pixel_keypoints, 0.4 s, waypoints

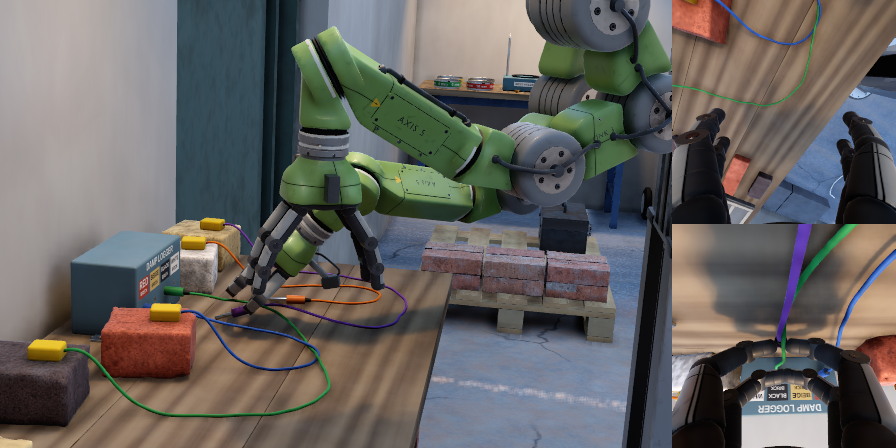R -146 115 1569, -68 69 25, -13 22 -97, 7, tips 18 -14 132, 18 9 133, -18 5 132, -18 -5 132. L -25 64 1252, -7 97 24, 95 -2 32, 126, tips 18 74 147, 18 -74 147, -18 -74 147, -18 74 147. Base. Camera 516, 4 -97 -23

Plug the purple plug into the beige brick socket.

R482536508430612507427618512t501514491i500479485m500480485r500520486 L484433500534575500420581500 B500500500
